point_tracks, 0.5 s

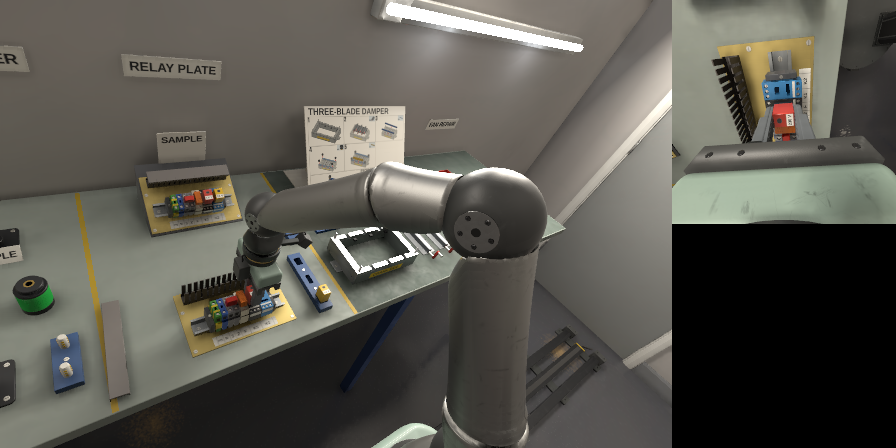R -175 146 739, -27 72 64, 51 67 -55, 27. Camera 696, 26 -73 -64
0: (259.2, 254.1, 0.663)
1: (247.7, 283.8, 0.752)
2: (256.1, 300.9, 0.726)

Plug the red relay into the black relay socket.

0: (257.9, 259.9, 0.673)
1: (247.6, 290.2, 0.760)
2: (254.3, 303.9, 0.739)
